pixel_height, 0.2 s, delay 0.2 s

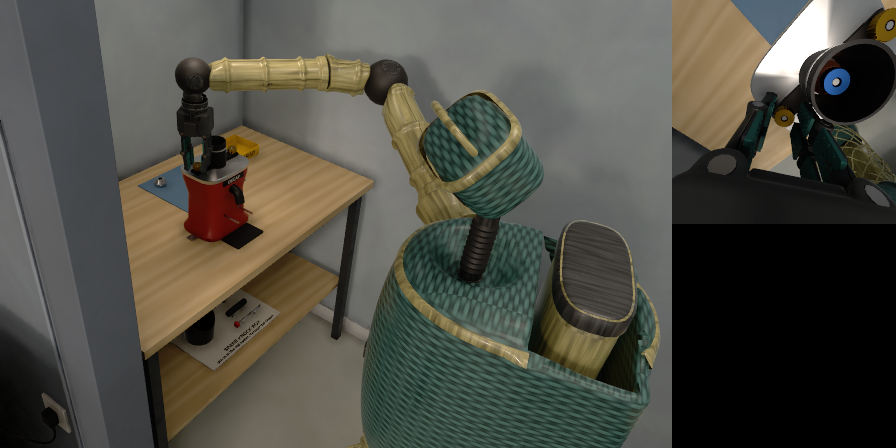R -286 757 1316, 0 100 -1, 100 0 -9, 31. Base. Camera 991, 6 57 82, 99 -10 0

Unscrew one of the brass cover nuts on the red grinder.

R196161232501530500484 B500500500
